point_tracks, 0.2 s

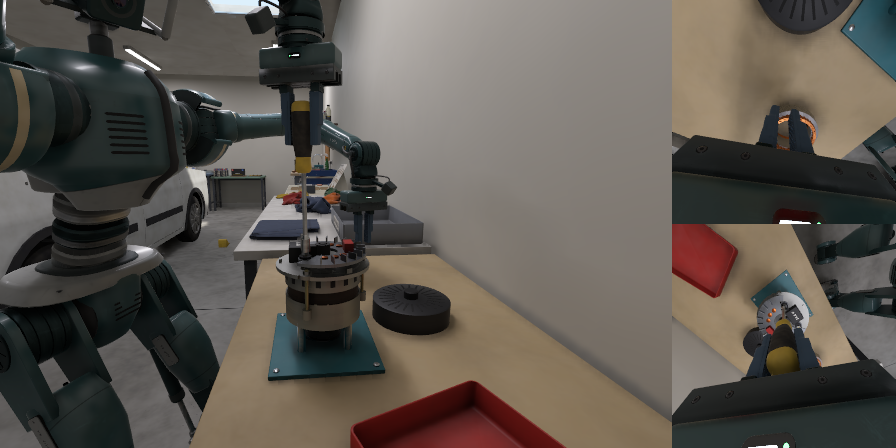R -50 -130 493, 1 98 21, -96 -5 27, 29. L 69 36 835, 0 98 20, -90 8 -42, 15. Base. Camera 327, 0 -98 -19
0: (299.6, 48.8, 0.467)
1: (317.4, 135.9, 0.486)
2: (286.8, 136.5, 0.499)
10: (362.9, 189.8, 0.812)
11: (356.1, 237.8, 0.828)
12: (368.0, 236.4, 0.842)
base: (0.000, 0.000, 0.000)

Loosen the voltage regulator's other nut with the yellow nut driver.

0: (300.4, 53.5, 0.469)
1: (308.7, 140.4, 0.497)
2: (295.4, 140.3, 0.493)
10: (363.2, 190.0, 0.811)
11: (356.4, 238.0, 0.828)
12: (368.3, 236.6, 0.842)
